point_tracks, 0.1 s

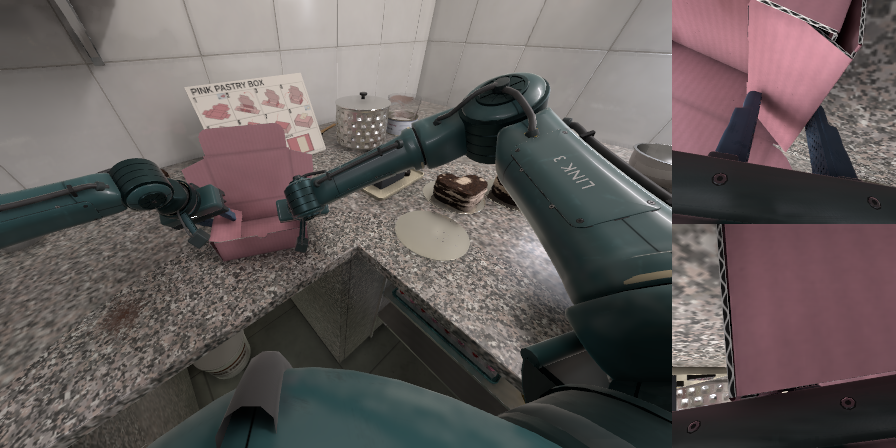R -94 -28 606, -18 8 98, -96 18 -19, 6. L -274 -11 539, 7 23 97, -93 36 -1, 38. Base. Head -15 42. Camera 411, 0 -74 -67
0: (302.1, 205.5, 0.488)
1: (305.2, 211.7, 0.608)
2: (295.5, 213.4, 0.603)
10: (184.7, 202.7, 0.422)
11: (209.6, 222.9, 0.538)
12: (232.2, 214.3, 0.539)
base: (0.000, 0.000, 0.000)
head: (-0.264, 0.734)

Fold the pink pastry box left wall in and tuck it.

0: (302.9, 208.7, 0.494)
1: (305.9, 213.8, 0.614)
2: (296.0, 215.5, 0.609)
10: (197.8, 212.3, 0.434)
11: (213.6, 223.6, 0.549)
12: (232.3, 219.0, 0.555)
head: (-0.266, 0.733)
